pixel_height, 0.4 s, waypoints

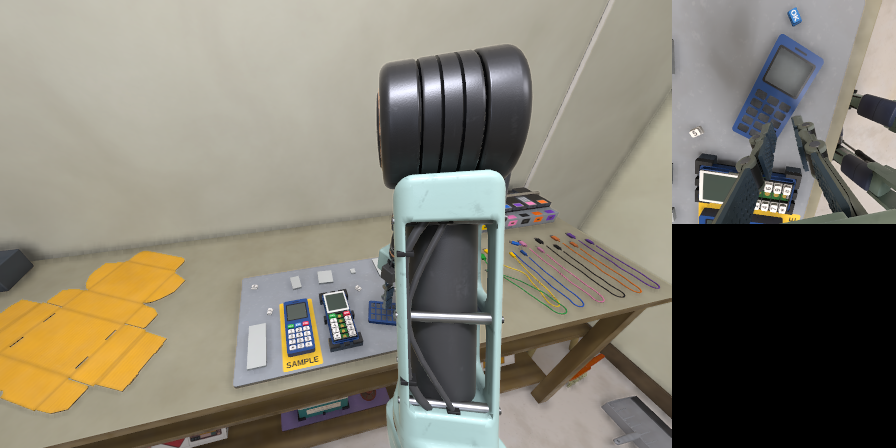R 151 575 444, 0 100 0, 62 0 -79, 24. Base. Camera 659, 0 57 82, 100 0 0

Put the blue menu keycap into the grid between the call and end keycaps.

R418301068501592499499 B500500500
